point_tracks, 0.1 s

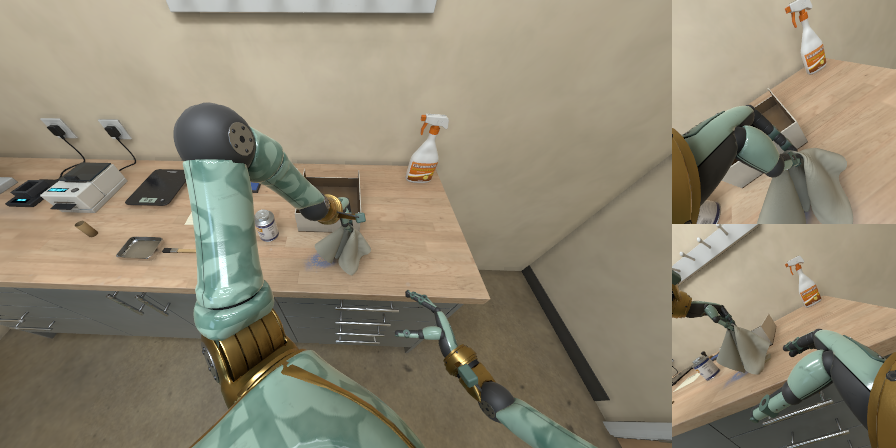R 158 203 513, -87 -14 47, 43 -69 59, 81, tips 13 -10 103, 18 87 105, 3 89 105. L 37 0 603, 33 62 71, -9 77 -63, 0, tips 12 -23 104, 16 -32 101, 5 -38 53. Camera 602, 0 -65 -76
0: (463.9, 330.8, 0.457)
1: (398.4, 333.1, 0.483)
2: (409.2, 292.6, 0.543)
3: (0.013, -0.010, 0.103)
4: (0.018, 0.087, 0.105)
5: (0.003, 0.089, 0.105)
10: (334.2, 190.4, 0.517)
11: (348.7, 225.7, 0.596)
12: (349.0, 220.0, 0.609)
13: (0.012, -0.023, 0.104)
14: (0.016, -0.032, 0.101)
15: (0.005, -0.038, 0.053)

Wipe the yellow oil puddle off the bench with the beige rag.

0: (464.3, 330.6, 0.458)
1: (398.9, 332.8, 0.484)
2: (409.6, 292.4, 0.543)
3: (0.013, -0.010, 0.104)
4: (0.018, 0.089, 0.105)
10: (334.6, 206.2, 0.558)
11: (347.6, 237.6, 0.637)
12: (348.1, 232.0, 0.649)
13: (0.018, -0.062, 0.084)
14: (0.023, -0.005, 0.077)
